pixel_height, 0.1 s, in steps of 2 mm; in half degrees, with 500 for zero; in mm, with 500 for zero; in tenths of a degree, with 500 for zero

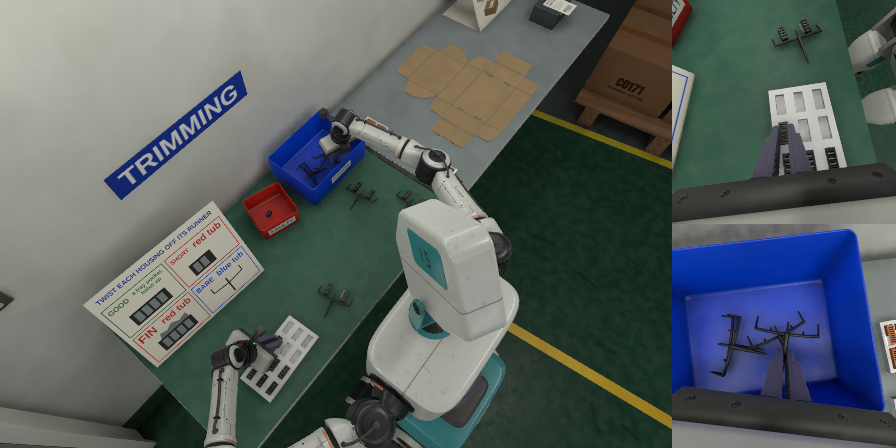R -61 1299 961, -16 97 20, 83 2 56, 5. L -232 1315 318, 28 88 38, 81 0 -59, 13. Base. Camera 2141, -4 88 47, 100 4 0

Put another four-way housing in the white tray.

R333157421500500500540 L274340413500500500515 B500500500
